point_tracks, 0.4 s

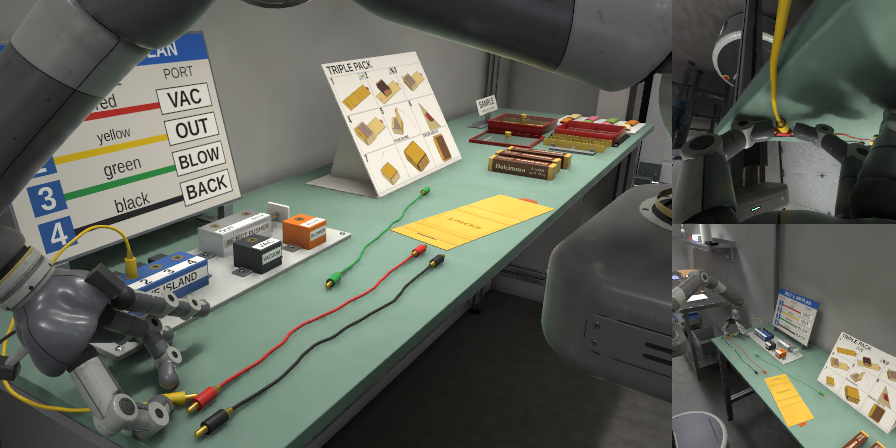R -171 179 672, 64 67 37, -5 -44 90, 22, tips 0 -24 158, 30 125 157, 0 22 160, -30 123 159. Camera 406, 1 -94 -34
0: (78.1, 324.3, 0.628)
1: (165.7, 409.9, 0.653)
2: (172.9, 382.3, 0.691)
3: (0.000, -0.024, 0.158)
4: (0.030, 0.125, 0.157)
5: (0.000, 0.022, 0.160)
6: (-0.030, 0.123, 0.159)

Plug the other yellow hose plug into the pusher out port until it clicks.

0: (78.2, 324.6, 0.628)
1: (166.4, 407.1, 0.658)
2: (172.1, 385.6, 0.687)
3: (0.000, -0.019, 0.158)
5: (0.000, 0.018, 0.160)
6: (-0.030, 0.125, 0.157)
